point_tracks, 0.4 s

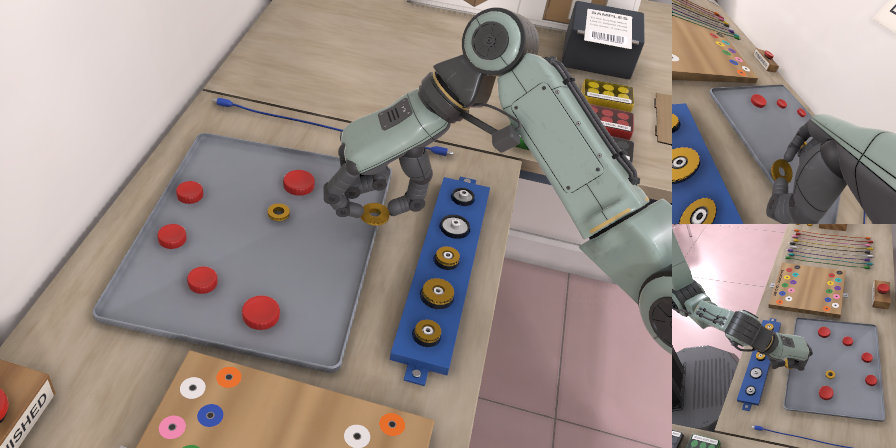R 48 -14 947, -7 72 69, -99 5 -15, 17, tips 23 31 129, 23 80 131, 8 53 76, -13 51 68. Camera 681, 5 -72 -69
0: (383.0, 136.9, 0.864)
1: (386.8, 211.5, 0.950)
2: (358.4, 213.1, 0.944)
3: (0.023, 0.031, 0.129)
4: (0.023, 0.080, 0.131)
5: (0.008, 0.053, 0.076)
6: (-0.013, 0.051, 0.068)

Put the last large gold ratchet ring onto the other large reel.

0: (452.6, 137.4, 0.874)
1: (445.4, 211.7, 0.959)
2: (428.9, 212.7, 0.955)
3: (0.023, 0.038, 0.126)
4: (0.024, 0.072, 0.128)
